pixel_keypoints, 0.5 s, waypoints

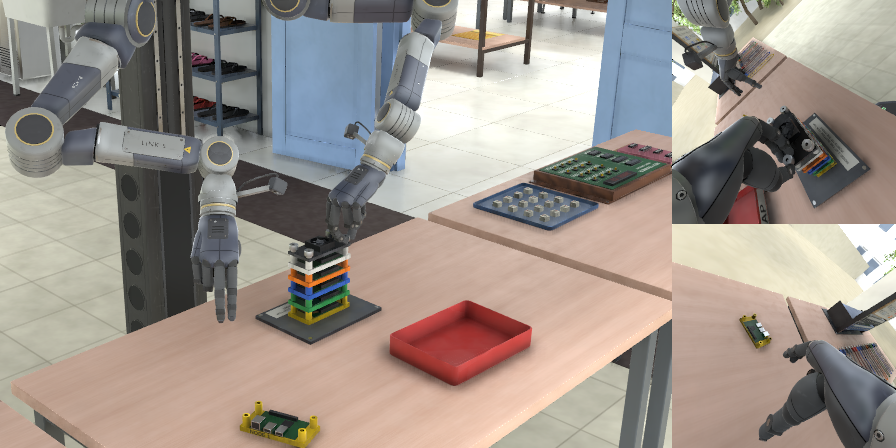R -181 125 1688, -1 93 37, 6 37 -93, 96, tips 15 -12 123, 24 105 124, 6 106 125, -10 40 66, -22 39 60. L 19 20 1922, -1 93 38, 76 -24 61, 8, tips 15 -35 124, 24 -59 125, 6 -57 125, -10 -41 57, -22 -41 52. Base. Camera 1686, 1 -93 -37

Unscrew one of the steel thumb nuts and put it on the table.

R390510500t500500500i500500500m499500500r500500501l500500500 L509425501509512500506517500t504485495i498510497m500507497r500499499l500499499 B500500500
